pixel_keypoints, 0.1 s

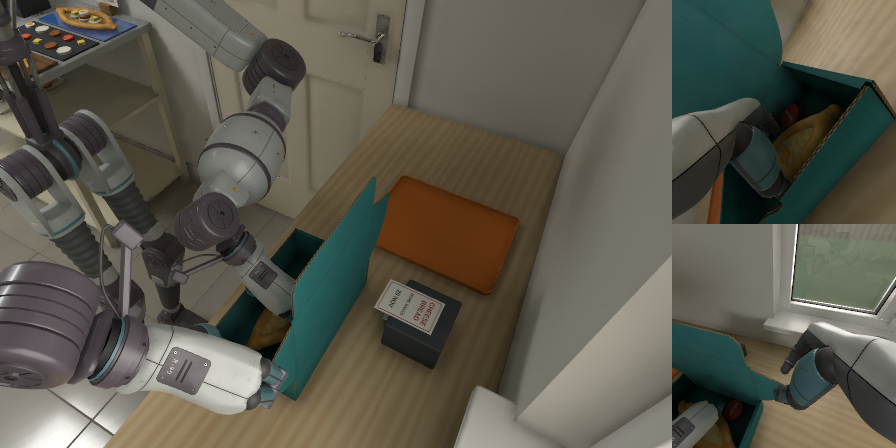R -101 175 542, 17 30 94, 88 38 -28, 11, tips 21 36 153, 23 80 155, 9 54 93. L -89 164 860, 22 42 88, -77 -48 42, 64, tips 21 0 153, 21 -115 155, 9 -54 92. Base. Camera 783, 3 -68 -74

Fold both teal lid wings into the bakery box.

R377709500409701499427716501t500500500i500500500m500500500 L433594497438602498471641495t500500500i500500500m500500501 B500500500
